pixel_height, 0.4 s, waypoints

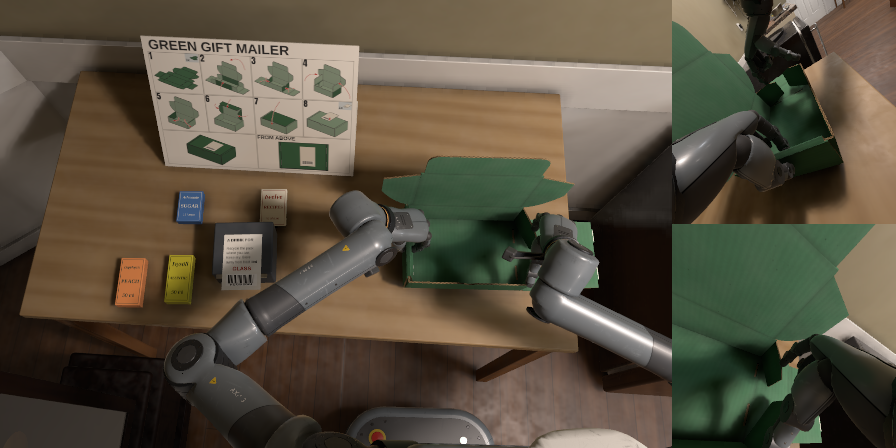R 375 1125 365, -2 100 -4, 35 4 94, 79, tips 12 -29 113, 27 89 125, 6 44 75, -13 40 67. L 125 1150 376, 1 100 0, -97 1 -25, 0, tips 17 -36 123, 25 -60 124, 6 -45 63, -14 -43 56. Base. Camera 1213, -1 94 35, 100 2 0

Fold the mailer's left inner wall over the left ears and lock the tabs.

R537245097499500500503t500499500i500504500m500500500r500500500 L406245063500500500500t503487496i499517493m500500500r500499499 B500500500
